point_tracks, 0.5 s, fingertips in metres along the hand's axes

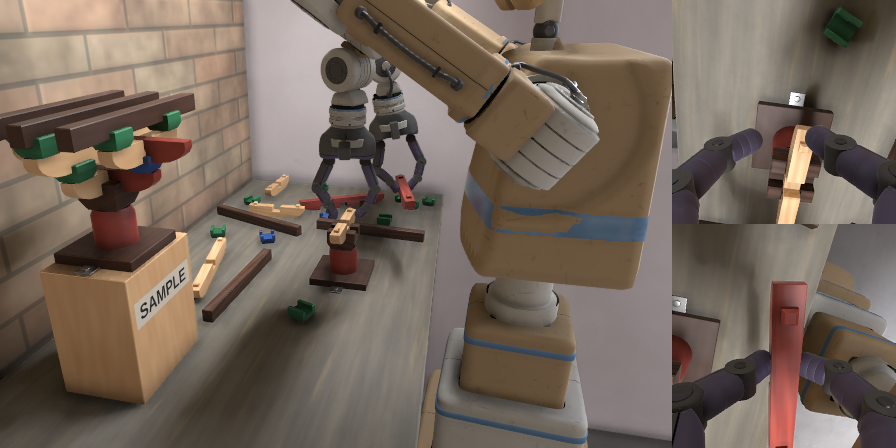R 133 -79 1046, 21 91 36, 98 -20 -6, 12, tips 0 -14 146, 0 14 146. L 18 -23 904, -1 93 37, -100 -2 3, 28, tips 0 22 146, 0 -22 146. Base. Camera 487, 1 -93 -37
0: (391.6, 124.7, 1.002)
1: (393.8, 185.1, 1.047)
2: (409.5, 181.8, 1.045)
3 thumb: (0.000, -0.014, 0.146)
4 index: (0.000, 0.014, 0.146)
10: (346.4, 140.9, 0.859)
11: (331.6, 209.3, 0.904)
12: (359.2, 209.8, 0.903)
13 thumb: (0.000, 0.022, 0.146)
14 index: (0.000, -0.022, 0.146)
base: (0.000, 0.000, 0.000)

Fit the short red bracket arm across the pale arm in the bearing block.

0: (391.9, 124.6, 1.002)
1: (396.9, 184.4, 1.046)
2: (407.0, 182.3, 1.045)
3 thumb: (0.000, 0.013, 0.131)
4 index: (0.000, -0.023, 0.122)
10: (346.7, 140.9, 0.859)
11: (332.0, 209.3, 0.904)
12: (359.5, 209.8, 0.903)
13 thumb: (0.000, 0.023, 0.146)
base: (0.000, 0.000, 0.088)
